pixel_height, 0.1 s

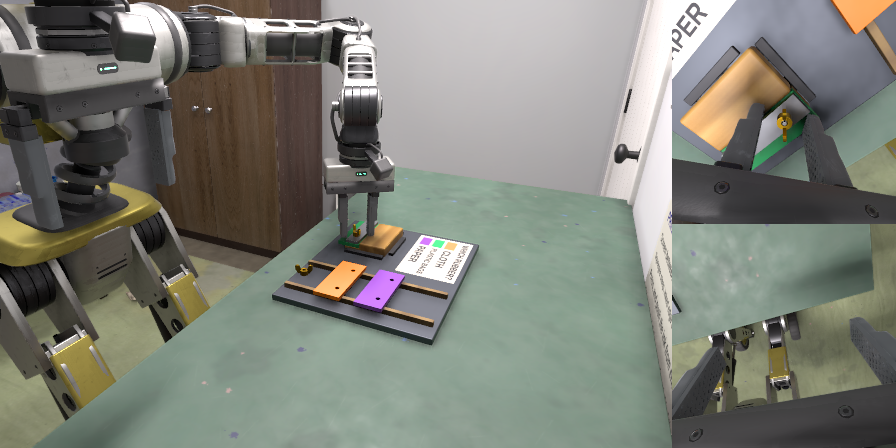R -201 153 413, 0 100 0, -49 0 -87, 110. L 38 352 766, 0 100 0, -99 0 -14, 35. Base. Camera 397, 0 41 91, 100 0 0

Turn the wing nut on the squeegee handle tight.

R111189244 L356227046500496500500 B500500500
